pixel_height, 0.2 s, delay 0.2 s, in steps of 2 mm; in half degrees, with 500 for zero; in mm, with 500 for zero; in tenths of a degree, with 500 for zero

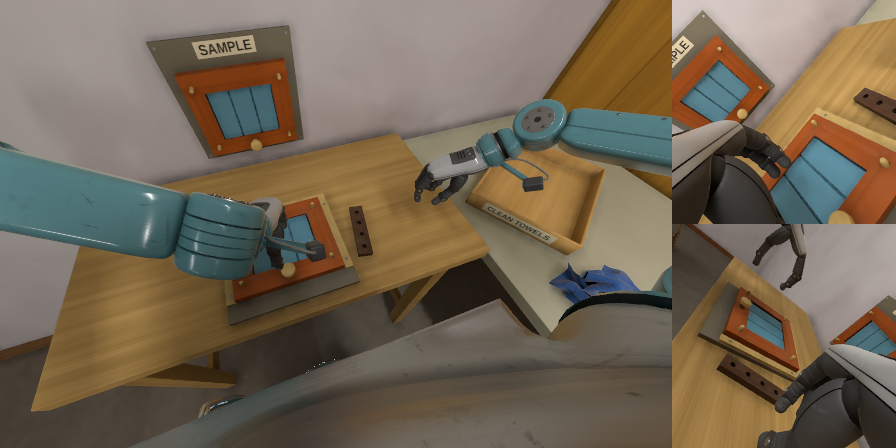R 208 417 360, -14 99 1, -99 -14 9, 13, tips 15 27 125, 15 67 126, 6 43 74. L -106 385 226, 0 100 0, 14 0 -99, 70, tips 15 -4 124, 24 -89 126, 6 -89 126. Base. Camera 1403, 0 82 57, 100 0 0

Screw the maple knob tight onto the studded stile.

R426198493500500500501t500500500i499501500m500500499 L277240512500500500501t500501500i500499500m500500500
